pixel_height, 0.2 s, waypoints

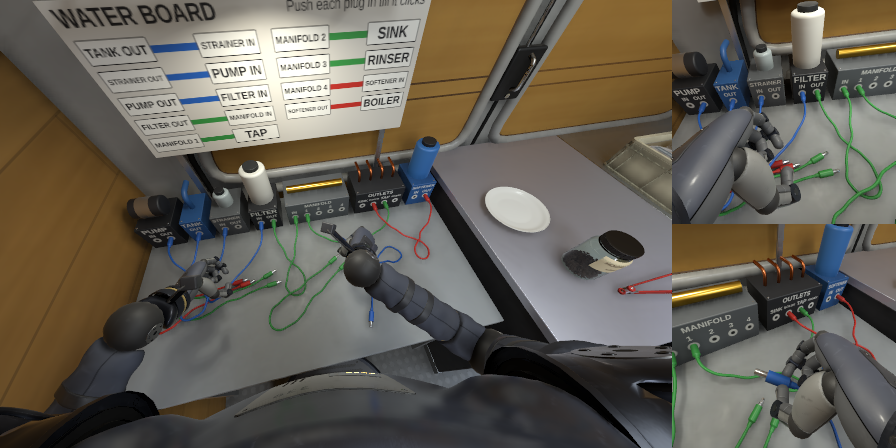R 28 570 337, -40 86 31, 62 0 78, 3, tips 18 34 106, 18 58 108, 7 45 63, -10 43 56, -22 42 51. L -272 551 221, 45 87 22, 45 0 -89, 14, tips 17 -27 106, 17 -67 108, 7 -43 75, -10 -40 66, -22 -39 59. Base. Head -6 54. Camera 703, 0 81 58, 100 0 0

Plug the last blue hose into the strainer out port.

R345243133500500500497t501504498i501494497m500500501r500499500l501500500 L229278152500500500501t500500500i500501500m500500500r500500500l500500500 B500500520
